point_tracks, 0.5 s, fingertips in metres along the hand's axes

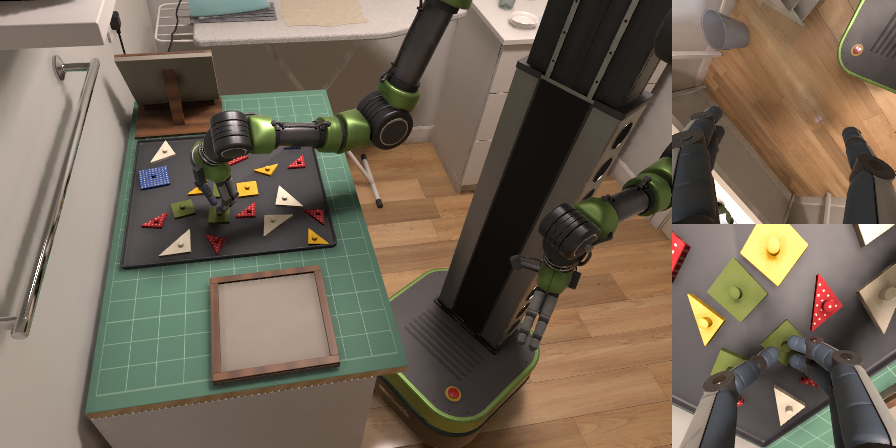R -272 -50 1159, -4 68 73, 85 41 -33, 9, tips 0 -14 145, 12 12 146, -12 12 146. L 400 201 1002, -16 92 37, 53 -23 82, 126, tips 0 75 145, 12 -74 147, -12 -74 147. Base. Camera 870, 5 -68 -73
0: (209.5, 161.5, 1.071)
1: (212.1, 199.0, 1.164)
2: (221.8, 204.0, 1.154)
3 thumb: (0.000, -0.014, 0.145)
4 index: (0.012, 0.012, 0.146)
5 middle: (-0.012, 0.012, 0.146)
10: (555.0, 270.7, 0.958)
11: (542.5, 310.2, 1.061)
12: (527.6, 339.2, 0.942)
13 thumb: (0.000, 0.075, 0.145)
14 index: (0.012, -0.074, 0.147)
15 middle: (-0.012, -0.074, 0.147)
base: (0.000, 0.000, 0.000)

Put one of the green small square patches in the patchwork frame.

0: (208.1, 165.9, 1.068)
1: (210.3, 203.2, 1.161)
2: (220.2, 208.3, 1.151)
4 index: (0.012, 0.013, 0.147)
5 middle: (-0.012, 0.013, 0.147)
10: (554.9, 270.6, 0.958)
11: (542.5, 310.0, 1.062)
12: (527.5, 339.0, 0.942)
